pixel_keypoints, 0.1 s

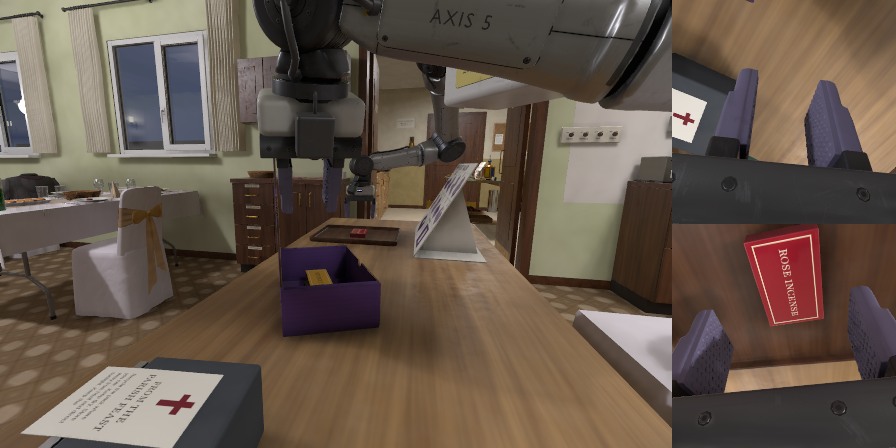R 87 -36 1150, -1 98 18, -98 -4 19, 81. L -30 -31 345, -6 86 50, 98 -4 18, 35. Base. Camera 262, 0 -98 -18

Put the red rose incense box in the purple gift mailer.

R525434504537485505510483504 L474275499 B500500500
